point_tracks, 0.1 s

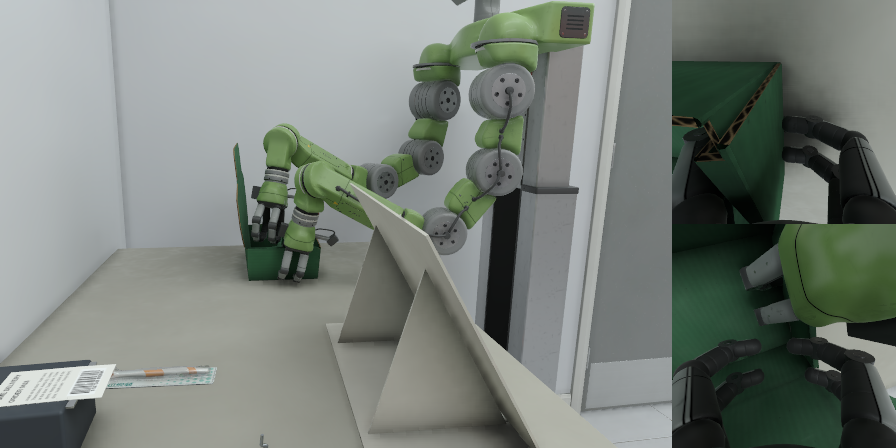R -170 47 1191, -16 99 -4, -4 -5 -100, 25, tips 18 -30 131, 18 11 131, -18 30 131, -18 -30 130. L -116 131 1175, -28 91 31, 10 35 -93, 5, tips 18 5 127, 18 -16 128, -18 -16 129, -18 5 127. Base. Camera 364, 1 -98 -20
0: (272.7, 193.8, 1.196)
1: (266.4, 242.7, 1.213)
2: (263.0, 242.5, 1.169)
3: (0.018, -0.030, 0.131)
4: (0.018, 0.011, 0.131)
5: (-0.018, 0.030, 0.131)
6: (-0.018, -0.030, 0.130)
10: (299.4, 232.4, 1.137)
11: (286.3, 280.1, 1.163)
12: (286.2, 275.3, 1.187)
13: (0.018, 0.005, 0.127)
14: (0.018, -0.016, 0.128)
15: (-0.018, -0.016, 0.129)
16: (-0.018, 0.005, 0.127)
base: (0.000, 0.000, 0.000)

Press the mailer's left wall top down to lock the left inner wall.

0: (274.8, 184.6, 1.204)
1: (268.7, 233.2, 1.230)
2: (264.7, 232.7, 1.171)
4: (0.018, 0.027, 0.131)
5: (-0.018, 0.031, 0.131)
6: (-0.018, -0.031, 0.131)
10: (298.6, 235.4, 1.127)
11: (285.4, 282.8, 1.156)
12: (285.4, 278.8, 1.174)
13: (0.018, -0.005, 0.121)
14: (0.018, 0.002, 0.118)
15: (-0.018, 0.004, 0.117)
16: (-0.018, -0.011, 0.116)
